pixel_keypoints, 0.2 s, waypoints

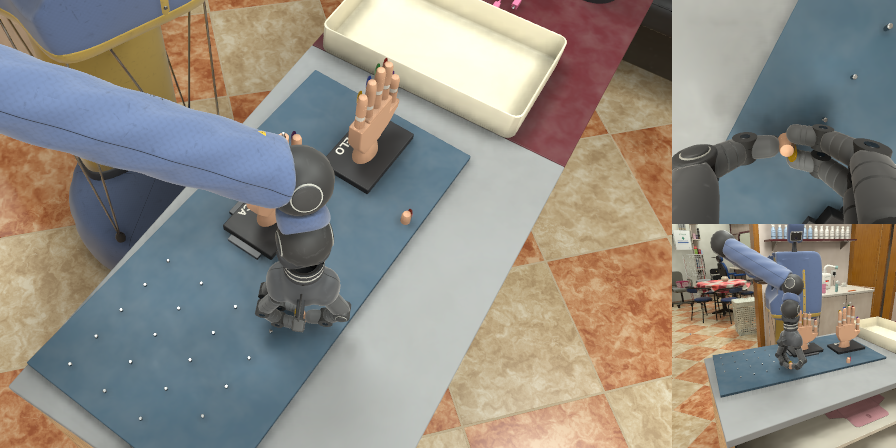R -56 157 1156, -5 52 85, -99 -14 3, 6, tips 0 -16 158, 15 12 159, -15 14 160. Camera 1101, 6 -52 -85

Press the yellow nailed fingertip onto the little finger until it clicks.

R462564477467616480455614479t500505498i500496499m500493497
